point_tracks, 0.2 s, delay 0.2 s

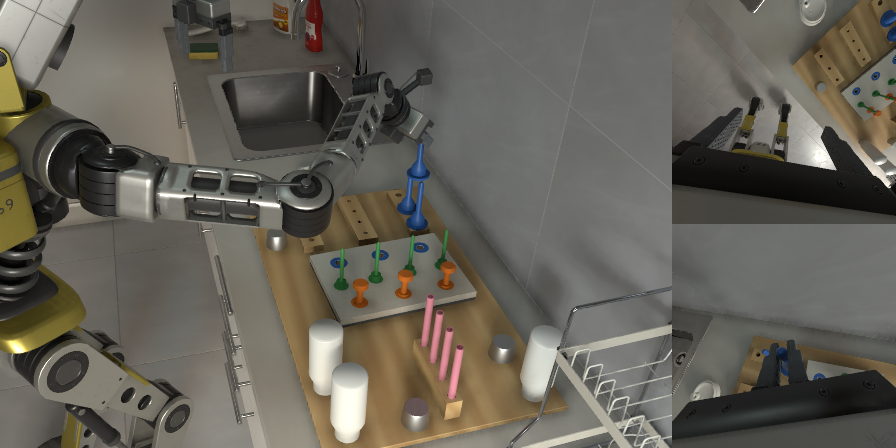R 175 -171 1440, 53 31 79, 64 46 -61, 10. L -252 -323 1383, -2 81 58, 77 39 -51, 110. Base. Camera 949, 2 -81 -58
0: (394.8, 111.7, 1.345)
1: (417.0, 134.7, 1.449)
2: (427.9, 140.7, 1.430)
10: (198.9, -6.9, 1.313)
11: (227.6, 64.6, 1.350)
12: (182.0, 46.4, 1.416)
base: (0.000, 0.000, 0.000)

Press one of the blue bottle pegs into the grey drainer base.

0: (401.3, 145.9, 1.310)
1: (426.1, 168.8, 1.410)
2: (433.3, 173.2, 1.397)
10: (198.9, -6.9, 1.313)
11: (227.6, 64.6, 1.350)
12: (182.0, 46.3, 1.416)
